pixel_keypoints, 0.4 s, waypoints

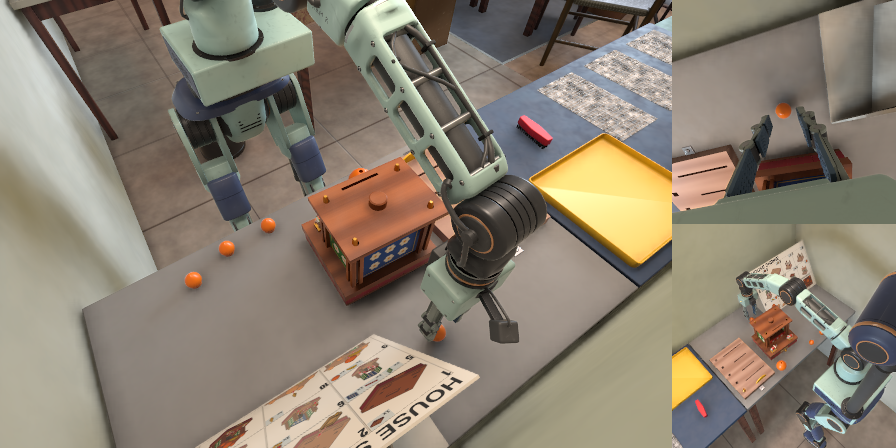R 172 156 597, 4 58 81, -84 46 -29, 45. Base. Camera 629, -4 -58 -81

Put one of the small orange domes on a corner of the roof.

R616613567
